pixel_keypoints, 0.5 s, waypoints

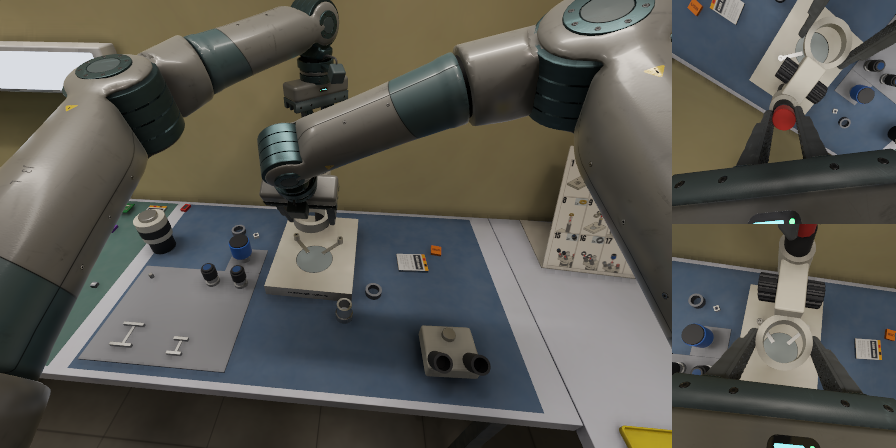R -53 -15 649, 6 29 95, 99 7 -8, 80. L -39 -161 693, 0 75 66, -79 40 -46, 33. Base. Camera 579, 0 -75 -66

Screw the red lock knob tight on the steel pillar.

R466458502455487501496492502 L480317500481406479484385518 B500500500
